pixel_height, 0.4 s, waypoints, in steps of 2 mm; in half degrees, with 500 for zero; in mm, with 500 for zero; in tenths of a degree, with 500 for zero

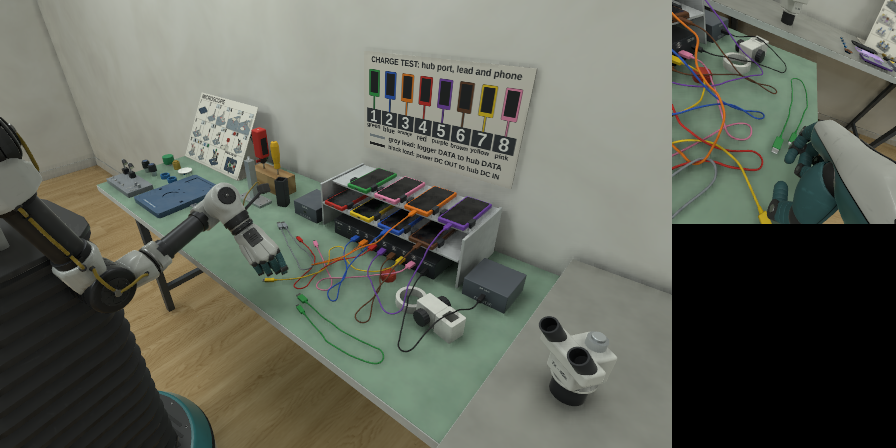R -171 630 813, 23 96 18, 62 0 -79, 12, tips 17 28 107, 17 66 108, 6 43 74, -10 40 66, -21 39 59. Base. Camera 1442, -2 52 85, 100 4 0

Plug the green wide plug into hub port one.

R287270412505440497499t500500500i501500500m500500500r500500500l500501500 B500500500
